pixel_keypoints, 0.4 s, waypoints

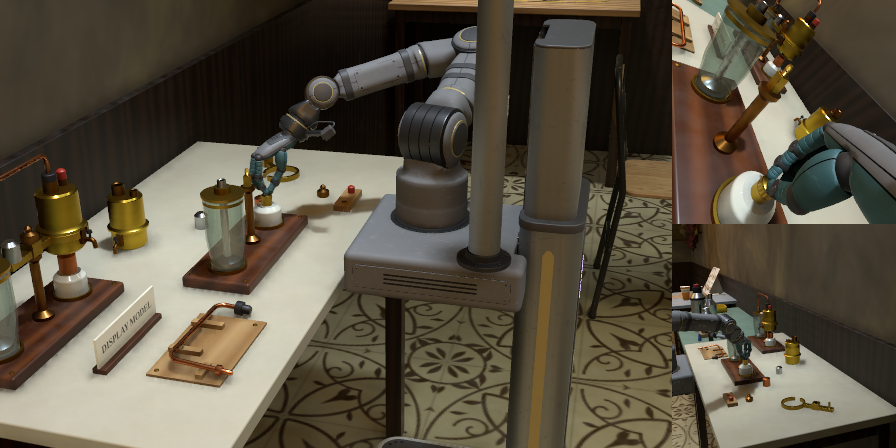R -134 -69 1755, -6 96 29, -93 5 -36, 0, tips 13 35 103, 19 46 105, 5 44 103. Base. Camera 733, -3 -92 -40

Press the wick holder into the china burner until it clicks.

R434365502436454502427455502t500502500i500498500m500499500 B500500500
